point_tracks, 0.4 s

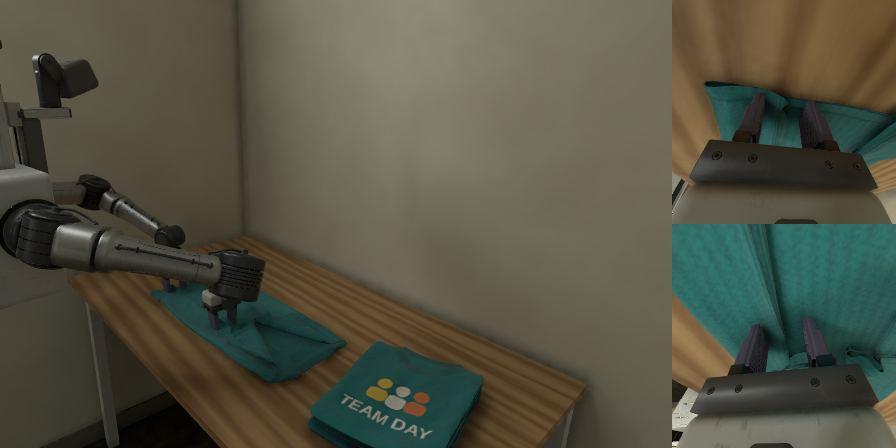R -330 283 1333, -1 95 31, 73 -21 66, 45. L -548 211 1551, -1 95 31, 73 -20 66, 45. Base. Camera 690, 3 -96 -29
0: (219.5, 282.5, 1.295)
1: (212.2, 323.7, 1.311)
2: (232.0, 316.0, 1.354)
10: (170.7, 252.1, 1.515)
11: (183.1, 282.2, 1.573)
12: (164.9, 287.7, 1.530)
base: (0.000, 0.000, 0.000)

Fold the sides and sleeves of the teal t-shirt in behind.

0: (218.9, 283.6, 1.296)
1: (212.8, 324.5, 1.314)
2: (231.1, 317.2, 1.353)
10: (170.5, 253.3, 1.515)
11: (182.5, 283.4, 1.572)
12: (165.4, 288.7, 1.532)
